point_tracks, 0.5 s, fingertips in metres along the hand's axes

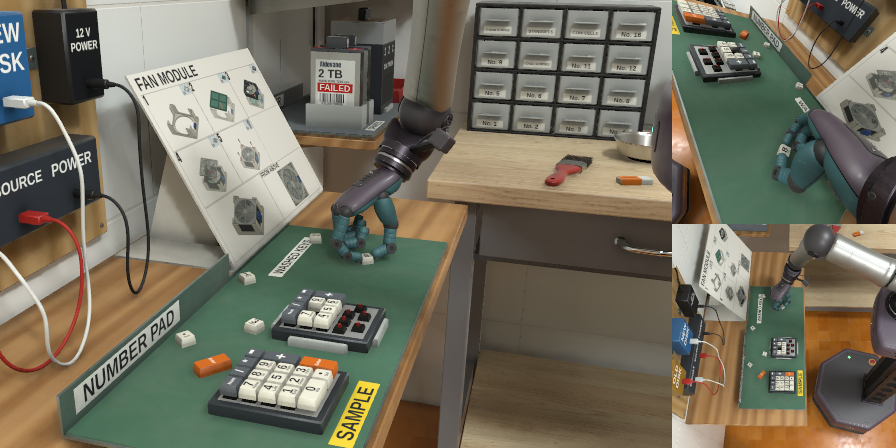R 41 56 1036, 6 99 14, -94 10 -33, 6, tips 18 30 107, 18 59 108, 7 43 74, -9 40 66, -21 39 59. Base. Camera 398, 1 -95 -33
0: (359.5, 178.3, 1.019)
1: (372.4, 260.8, 1.040)
2: (355.5, 263.0, 1.031)
3 thumb: (0.018, 0.030, 0.107)
4 index: (0.018, 0.059, 0.108)
5 middle: (0.007, 0.043, 0.074)
6 ring: (-0.009, 0.040, 0.066)
7 little: (-0.021, 0.039, 0.059)
base: (0.000, 0.000, 0.000)

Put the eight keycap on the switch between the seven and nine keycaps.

0: (359.6, 158.2, 0.998)
1: (370.4, 243.5, 1.016)
2: (354.2, 244.7, 1.011)
3 thumb: (0.018, 0.032, 0.105)
4 index: (0.018, 0.058, 0.108)
5 middle: (0.007, 0.043, 0.070)
6 ring: (-0.010, 0.040, 0.063)
7 little: (-0.021, 0.039, 0.057)
